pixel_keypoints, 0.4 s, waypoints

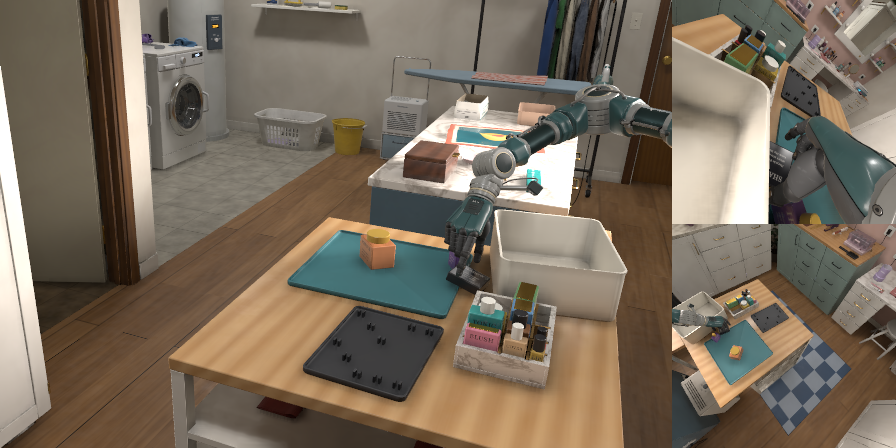R 282 84 1349, -7 94 32, -55 23 -80, 57, tips 15 -2 125, 15 96 126, 6 43 74, -10 40 66, -21 39 60. Base. Camera 618, 4 -93 -37

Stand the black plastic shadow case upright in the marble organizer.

R638494508636567505624581508t500501500i500500500m500500500r500500500l500500500 B500500500
